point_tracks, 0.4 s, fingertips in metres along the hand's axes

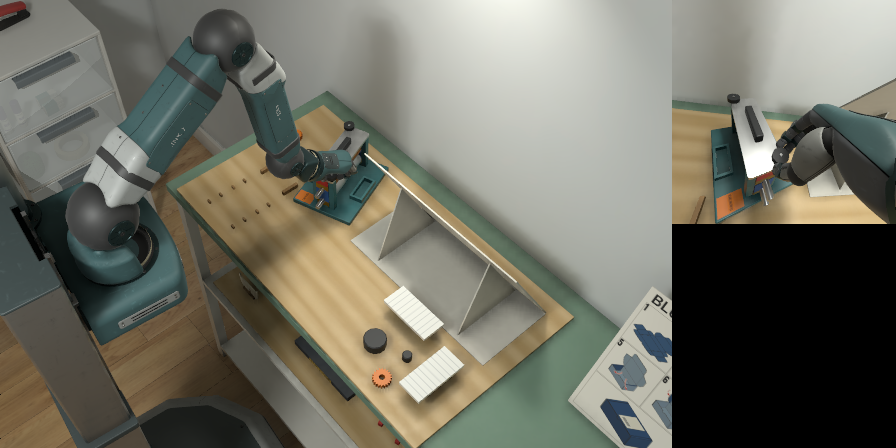R -10 -115 1779, -8 23 97, 97 -20 13, 21, tips 7 28 123, 19 64 126, 3 64 125. Base. Camera 1467, -2 -62 -78
0: (334.6, 154.6, 1.663)
1: (321.5, 173.4, 1.777)
2: (339.3, 169.8, 1.782)
3 thumb: (0.007, 0.028, 0.123)
4 index: (0.019, 0.064, 0.126)
5 middle: (0.003, 0.064, 0.125)
base: (0.000, 0.000, 0.000)

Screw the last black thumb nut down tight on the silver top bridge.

0: (334.7, 155.0, 1.663)
1: (319.0, 174.1, 1.776)
2: (341.9, 169.6, 1.783)
3 thumb: (0.014, 0.022, 0.124)
4 index: (0.020, 0.072, 0.125)
5 middle: (0.004, 0.070, 0.125)
